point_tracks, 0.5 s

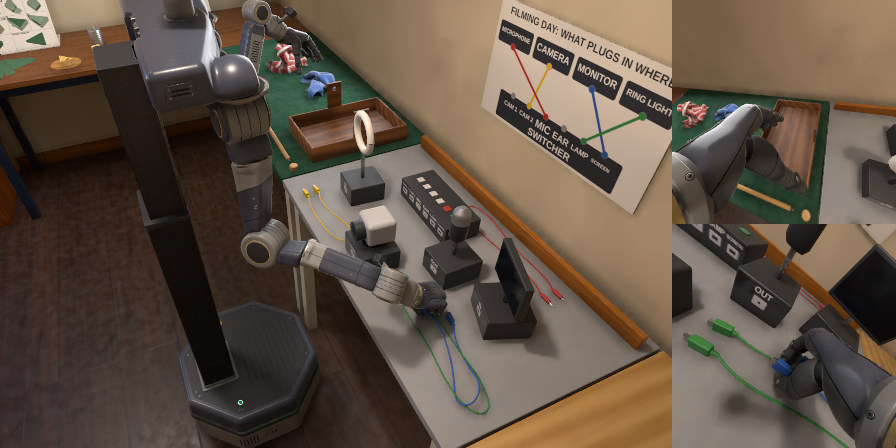R 231 222 1243, 8 67 74, 90 -37 24, 10, tips 16 35 122, 20 60 124, 7 59 123, -10 42 56, -22 41 51. L -87 -521 1562, 38 82 44, -51 58 -63, 96, tips 15 12 123, 21 -106 124, 4 -106 125, -13 -107 122, -28 -104 102. Base. Camera 1011, -1 -75 -67
0: (426.8, 281.9, 1.154)
1: (418.9, 310.8, 1.240)
2: (428.7, 306.2, 1.247)
3: (0.016, 0.035, 0.122)
4: (0.020, 0.060, 0.124)
5: (0.007, 0.059, 0.123)
6: (-0.010, 0.042, 0.056)
7: (-0.022, 0.041, 0.051)
10: (293.3, 26.9, 1.509)
11: (298.5, 70.1, 1.525)
12: (318.0, 57.1, 1.599)
13: (0.015, 0.012, 0.123)
14: (0.021, -0.106, 0.124)
15: (0.004, -0.106, 0.125)
16: (-0.013, -0.107, 0.122)
17: (-0.028, -0.104, 0.102)
base: (0.000, 0.000, 0.000)

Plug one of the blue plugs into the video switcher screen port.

0: (429.2, 280.4, 1.156)
1: (417.2, 310.8, 1.238)
2: (429.7, 305.4, 1.248)
3: (0.015, 0.030, 0.124)
4: (0.023, 0.064, 0.125)
5: (0.006, 0.063, 0.125)
6: (-0.010, 0.040, 0.066)
7: (-0.021, 0.039, 0.059)
10: (293.4, 26.8, 1.509)
11: (298.6, 70.1, 1.525)
12: (318.1, 57.1, 1.599)
